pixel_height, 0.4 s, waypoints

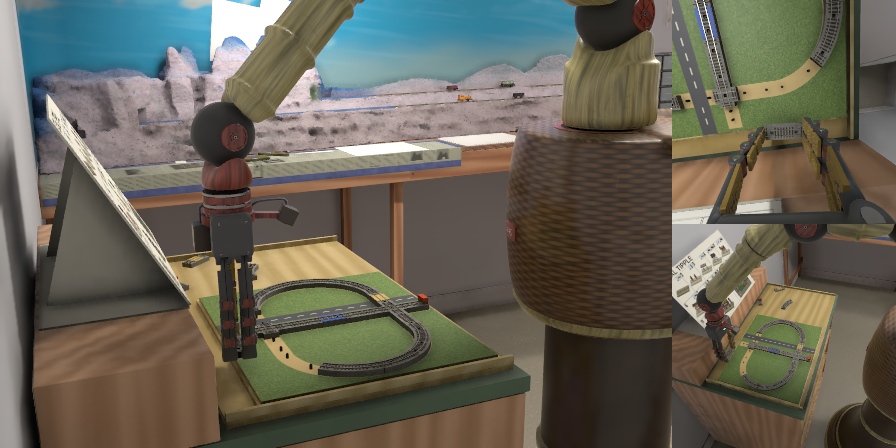R -149 403 952, 0 100 0, 26 0 -96, 58. Base. Camera 468, -1 25 97, 100 3 0

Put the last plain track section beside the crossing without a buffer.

R297319071500493500490 B500500500
